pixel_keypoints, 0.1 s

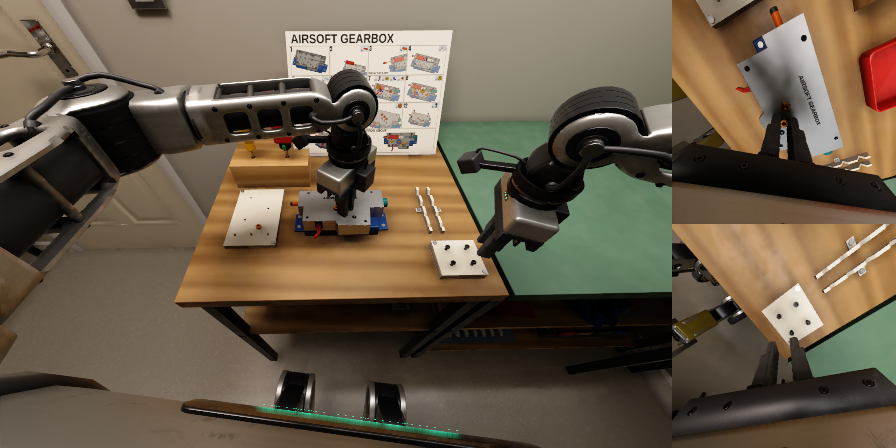R 252 34 400, 0 62 79, 37 -73 57, 18. L 19 -33 481, 0 62 79, 59 -63 50, 11. Base. Head 6 52. Camera 438, 0 -62 -79

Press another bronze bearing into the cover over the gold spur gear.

R694453500 L512402504511470499508480507 B500500500
